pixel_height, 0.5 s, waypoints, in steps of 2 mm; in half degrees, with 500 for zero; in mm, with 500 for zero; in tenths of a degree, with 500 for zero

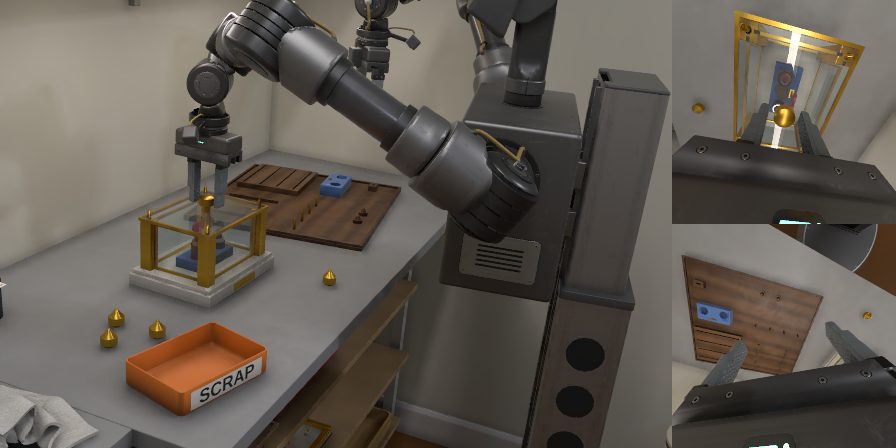R 93 340 1653, 0 100 0, 23 0 -97, 110. L -192 469 1343, -1 100 0, -90 -1 44, 41. Base. Camera 1423, 3 35 94, 100 -8 0

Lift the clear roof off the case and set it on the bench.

R366102541 L206195478500500500479 B500500500
